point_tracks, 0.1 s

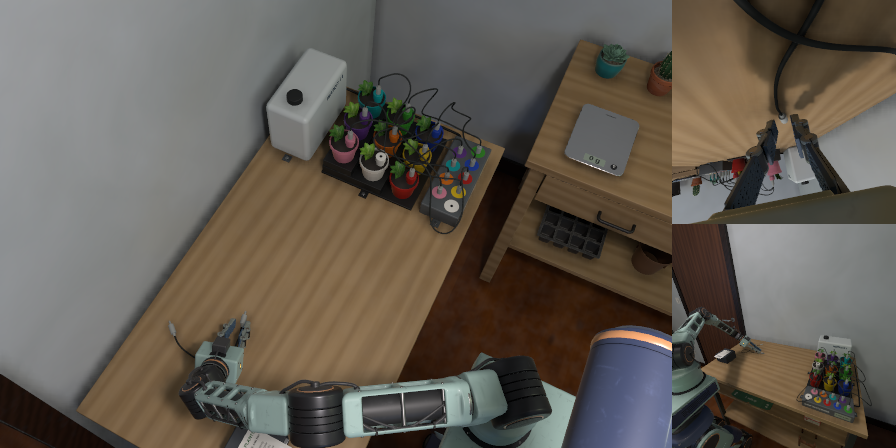R -238 253 1552, 13 -35 93, -98 -16 8, 24. Base. Camera 1511, 0 -50 -87
0: (222.7, 353.6, 1.440)
1: (246.2, 328.7, 1.550)
2: (228.4, 325.5, 1.553)
base: (0.000, 0.000, 0.000)

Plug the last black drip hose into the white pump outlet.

0: (224.8, 350.2, 1.454)
1: (247.9, 325.8, 1.563)
2: (230.3, 322.6, 1.567)
